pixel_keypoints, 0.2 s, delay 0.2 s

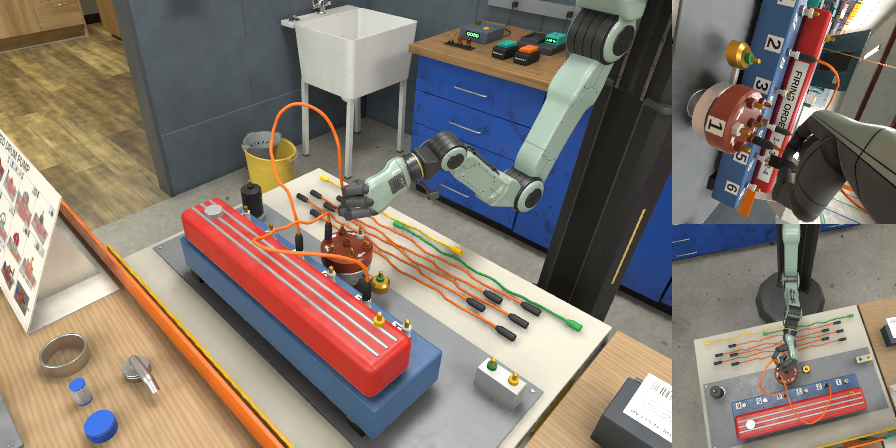R 9 -48 1117, -87 12 48, -34 56 -76, 1, tips 22 41 127, 25 69 130, 8 55 76, -14 52 68. Base. Camera 1618, -1 -81 -59

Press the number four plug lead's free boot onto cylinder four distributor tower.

R549457502502466499500472504t505519490i504482490m500501497r500501497 B500500500
